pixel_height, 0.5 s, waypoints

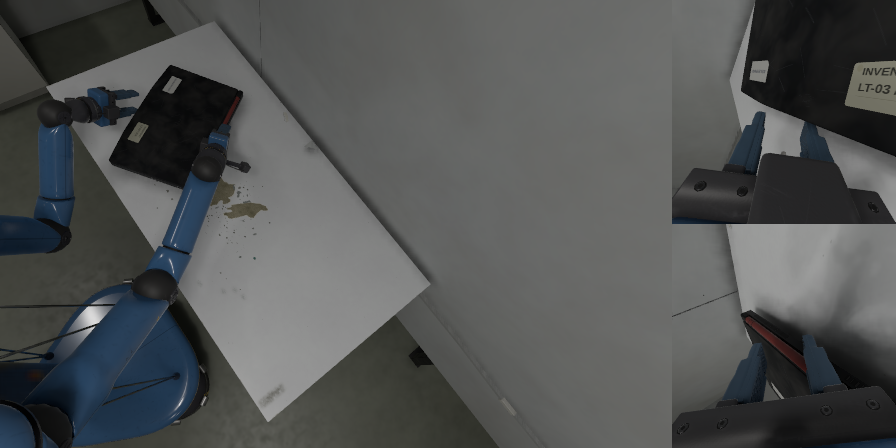R -180 1014 666, 5 53 84, -18 84 -52, 42. L -457 1009 752, 54 51 67, -15 84 -52, 42. Camera 1073, 15 92 36, 99 -16 0

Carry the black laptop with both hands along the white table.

R217134043503498506499 L135104044500502494499
